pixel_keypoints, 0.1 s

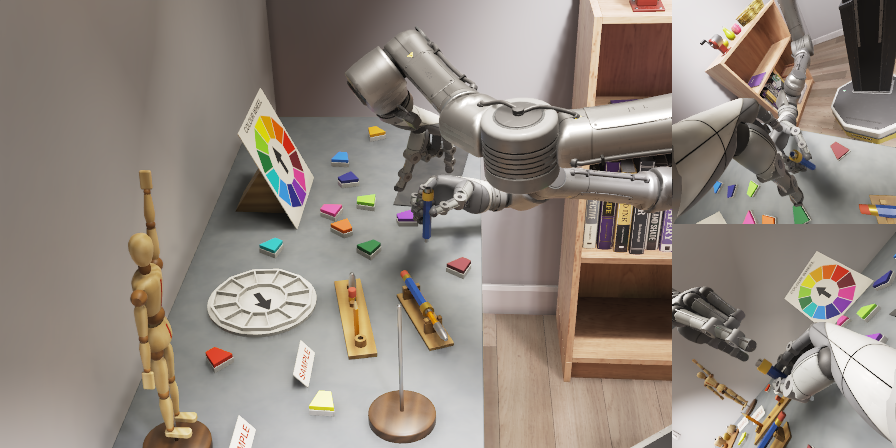R 165 -28 1791, -53 42 -74, -85 -30 44, 8, tips 16 37 134, 26 61 136, 7 61 136, -10 60 131. L 159 -85 1746, 2 86 51, -77 34 -54, 67, tips 9 7 134, 16 -106 136, 7 -47 80, -11 -44 71. Base. Camera 1025, -5 -85 -52

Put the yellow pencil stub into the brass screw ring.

R620435499596478501586473499t495525490i497486495m500495498r500497499 L584345489567451490597428489t502493500i500510500m500500500r500500500 B500500500
